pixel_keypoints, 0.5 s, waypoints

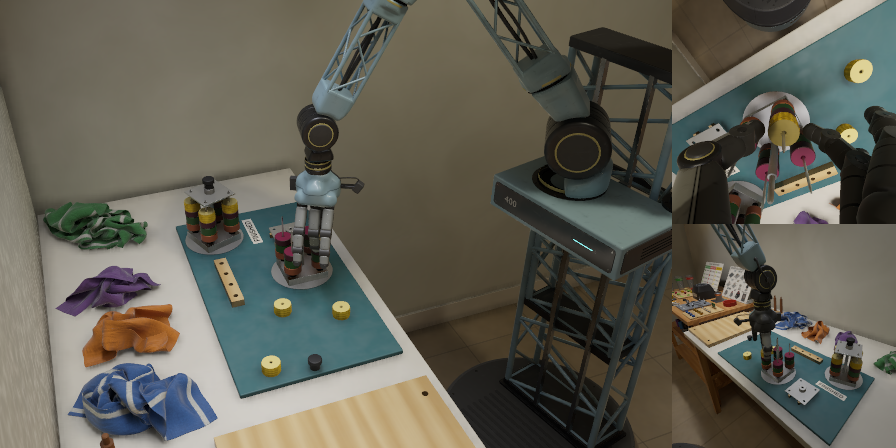R -39 28 1736, 0 85 53, -17 52 -84, 48, tips 0 -36 176, 30 104 171, 0 35 178, -30 104 171. Camera 1104, 0 -84 -55

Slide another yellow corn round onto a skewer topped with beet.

R487436468494493470480517469t500498500i500521487m500500500r500520487
